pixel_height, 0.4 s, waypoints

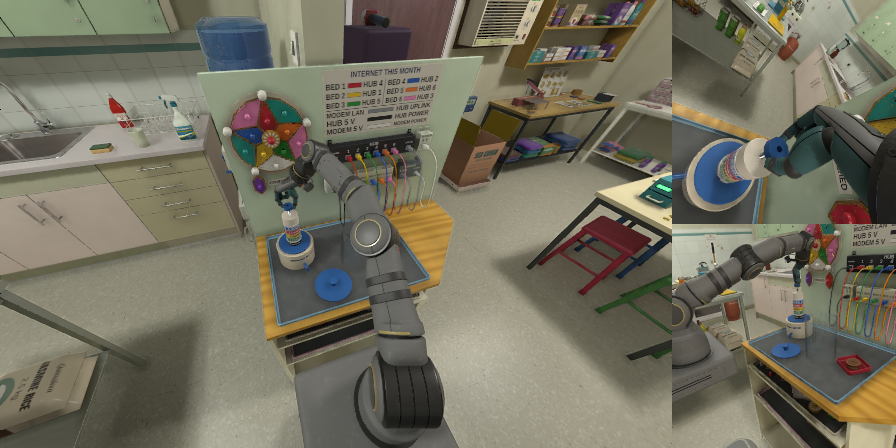R -164 483 591, 0 100 0, -99 0 11, 16, tips 13 19 104, 13 57 105, 5 38 53. Base. Head -18 44. Camera 766, 0 69 72, 100 0 0

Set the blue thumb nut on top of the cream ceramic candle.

R287205280501502500485t501513497i502488497m500500500 B500500500 E501500
